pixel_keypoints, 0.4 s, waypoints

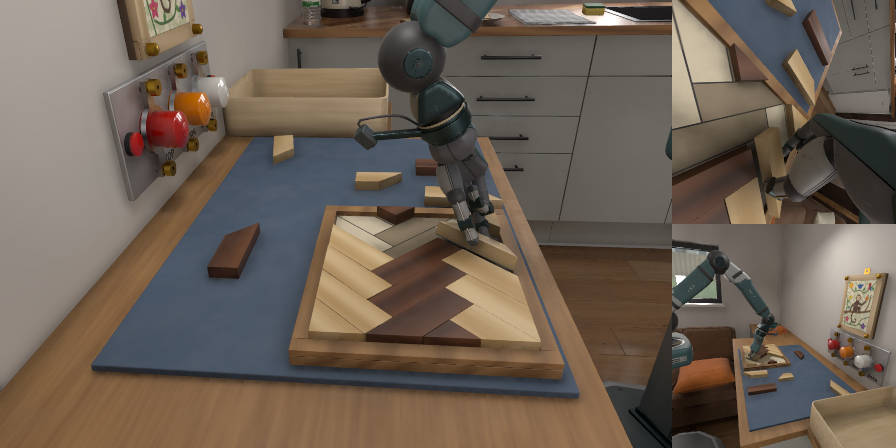R 182 11 665, 24 97 -9, 52 -5 85, 24, tips 15 19 124, 15 71 125, 6 45 64. Base. Camera 382, -2 -88 -48

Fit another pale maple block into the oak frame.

R615374496635509492646505500t500495500i500505500m500500500 B500500500
